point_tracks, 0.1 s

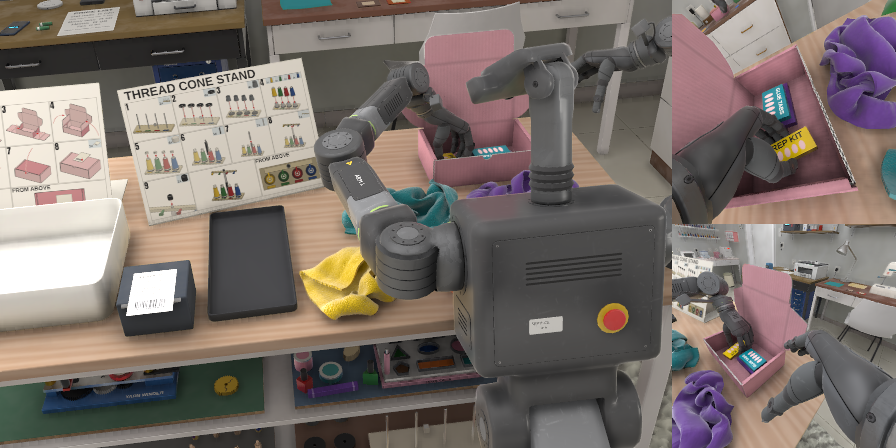R 523 -280 1593, -50 81 30, -53 -56 64, 96, tips 15 -12 123, 21 104 125, 4 107 125, -13 107 122, -28 104 102. L 268 -144 1687, 4 91 41, -95 16 -28, 35, tips 15 -23 124, 20 -73 126, 4 -74 125, -13 -74 122, -27 -70 109. Base. Camera 856, -5 -83 -56
0: (609.5, 45.4, 1.557)
1: (595.7, 106.5, 1.556)
2: (556.4, 82.4, 1.630)
3: (0.015, -0.012, 0.123)
4: (0.021, 0.104, 0.125)
5: (0.004, 0.107, 0.125)
6: (-0.013, 0.107, 0.122)
7: (-0.028, 0.104, 0.102)
10: (452.9, 109.7, 1.639)
11: (440.5, 162.2, 1.680)
12: (462.2, 158.9, 1.695)
13: (0.015, -0.023, 0.124)
14: (0.020, -0.073, 0.126)
15: (0.004, -0.074, 0.125)
16: (-0.013, -0.074, 0.122)
17: (-0.027, -0.070, 0.109)
base: (0.000, 0.000, 0.000)

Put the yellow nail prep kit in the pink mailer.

0: (609.6, 45.5, 1.556)
1: (595.7, 106.5, 1.555)
2: (556.5, 82.5, 1.629)
4: (0.021, 0.106, 0.125)
7: (-0.029, 0.104, 0.102)
10: (452.3, 111.5, 1.641)
11: (442.9, 163.4, 1.684)
12: (458.7, 160.9, 1.695)
13: (0.016, -0.029, 0.123)
14: (0.020, -0.069, 0.125)
15: (0.004, -0.073, 0.125)
16: (-0.012, -0.073, 0.122)
